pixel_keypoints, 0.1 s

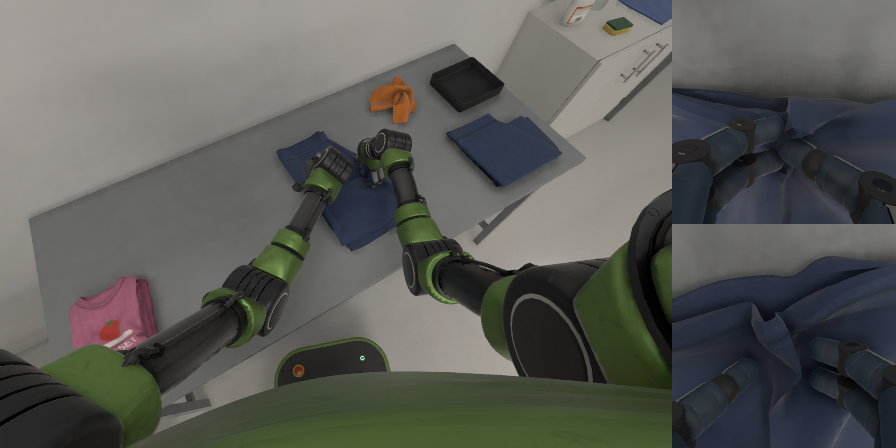R 101 -152 1023, 0 44 90, 60 72 -35, 34, tips 0 -26 146, 12 25 147, -12 25 146. L -44 -85 955, 0 45 89, -53 -76 38, 0, tips 0 5 141, 12 -8 144, -12 -6 144. Base. Camera 883, 0 -44 -90

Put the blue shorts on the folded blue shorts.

R534392495524418497536437494t500495500i500505500m500505500 L483422500t500483490i500516492m500514493 B500500500
